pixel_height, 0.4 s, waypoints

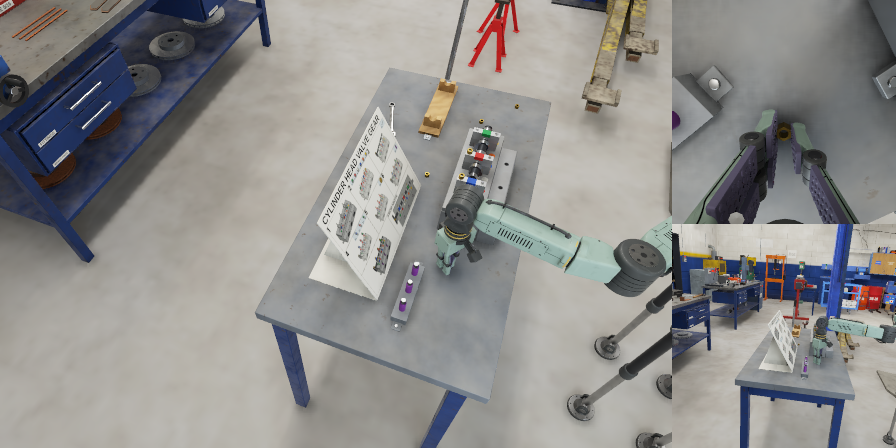R 268 1086 682, 0 100 0, 86 0 50, 12. Base. Camera 1107, -2 80 60, 100 3 0

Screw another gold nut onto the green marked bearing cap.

R450252074500500500495 B500500500
